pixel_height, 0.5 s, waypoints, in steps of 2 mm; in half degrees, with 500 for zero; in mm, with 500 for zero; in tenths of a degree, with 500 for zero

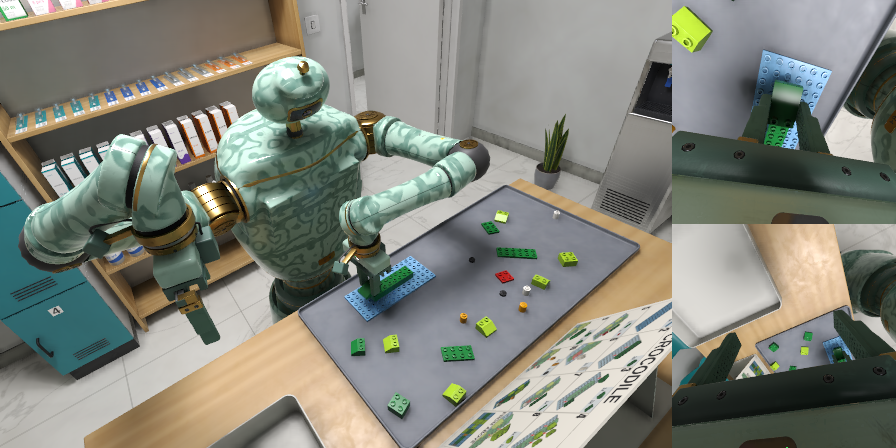R -238 390 341, -1 100 0, -36 0 93, 110. L -6 671 595, 0 100 1, -60 -1 80, 30. Base. Camera 1542, -8 62 78, 99 13 0

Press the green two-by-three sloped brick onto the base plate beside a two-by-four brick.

R204301576 L359293425499506501490 B500500500
